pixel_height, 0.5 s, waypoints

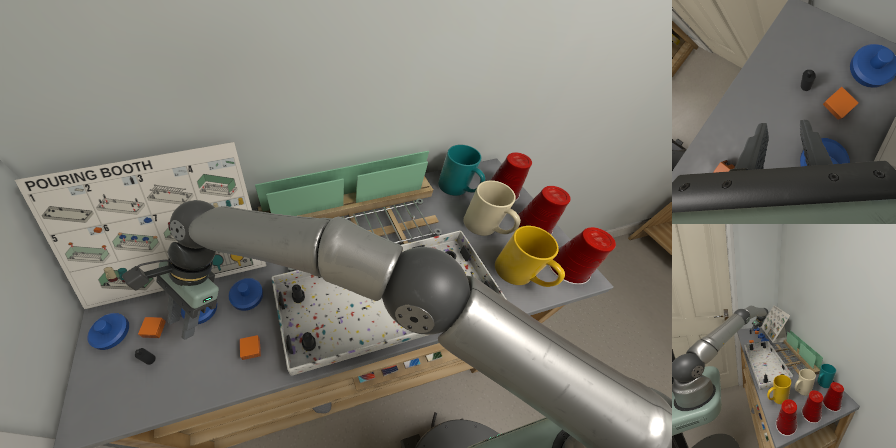R -299 590 229, -33 86 -40, -78 0 63, 36. Base. Camera 682, -1 78 62, 100 1 0

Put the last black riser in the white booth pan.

R138338091486540516503 B500500500
